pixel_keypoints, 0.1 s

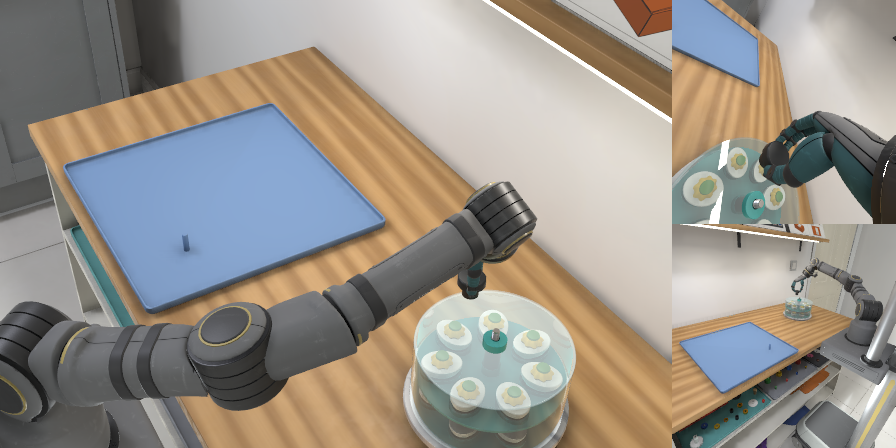R 178 69 1189, 0 77 64, 14 -64 76, 30, tips 13 18 104, 20 60 105, 6 60 105. Base. Camera 1021, 0 -77 -64

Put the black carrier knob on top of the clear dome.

R670506483659628488659599479t502517496i499491498m500492498
